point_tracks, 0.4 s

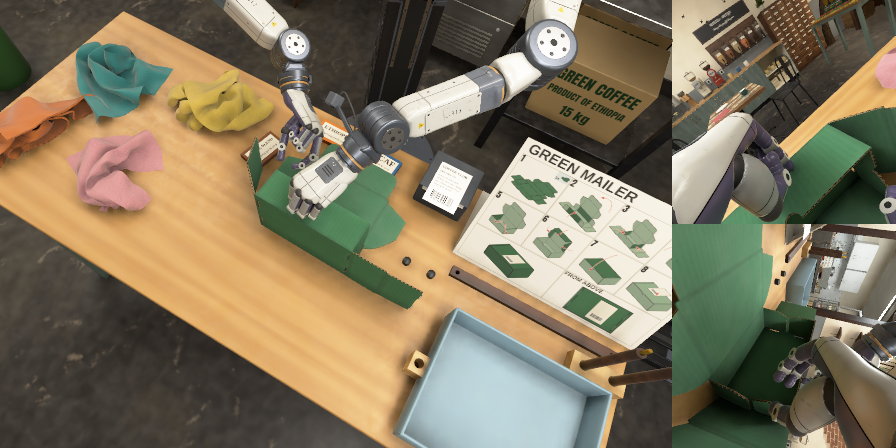R -98 -135 901, -49 86 14, 84 51 -17, 23, tips 13 28 124, 24 65 124, 6 67 125, -10 41 60, -22 41 54. L -75 -36 819, -38 51 77, 70 -39 60, 0, tips 21 -44 80, 17 -50 125, 6 -43 74, -10 -41 66, -22 -39 60. Base. Camera 884, 7 -43 -90
0: (316.2, 108.1, 0.884)
1: (280.5, 154.2, 0.905)
2: (297.3, 164.0, 0.898)
3: (0.013, 0.028, 0.124)
4: (0.024, 0.065, 0.124)
5: (0.006, 0.067, 0.125)
6: (-0.010, 0.041, 0.060)
7: (-0.022, 0.041, 0.054)
10: (318.1, 166.0, 0.726)
11: (300.1, 202.4, 0.825)
12: (292.3, 206.2, 0.813)
13: (0.021, -0.044, 0.080)
14: (0.017, -0.050, 0.125)
15: (0.006, -0.043, 0.074)
16: (-0.010, -0.041, 0.066)
17: (-0.022, -0.039, 0.060)
base: (0.000, 0.000, 0.000)

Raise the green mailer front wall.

0: (315.2, 109.2, 0.885)
1: (279.0, 154.8, 0.906)
2: (296.8, 165.3, 0.898)
3: (0.015, 0.027, 0.124)
4: (0.024, 0.067, 0.125)
6: (-0.010, 0.041, 0.063)
7: (-0.022, 0.040, 0.058)
10: (315.1, 171.4, 0.740)
11: (298.7, 205.9, 0.840)
12: (291.0, 209.8, 0.828)
14: (0.016, -0.052, 0.126)
15: (0.006, -0.043, 0.075)
base: (0.000, 0.000, 0.001)
